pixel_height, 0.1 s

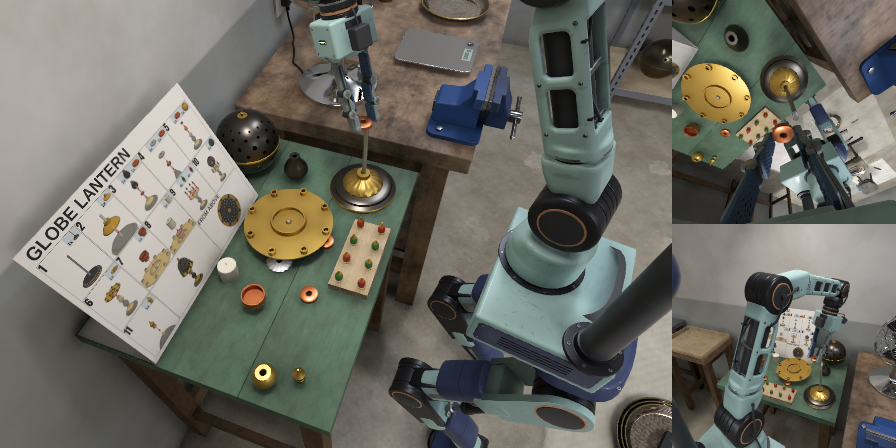R 48 560 692, 24 93 -27, 75 1 67, 35. Camera 799, 0 79 61, 100 0 0

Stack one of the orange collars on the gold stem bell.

R365104246501500500495
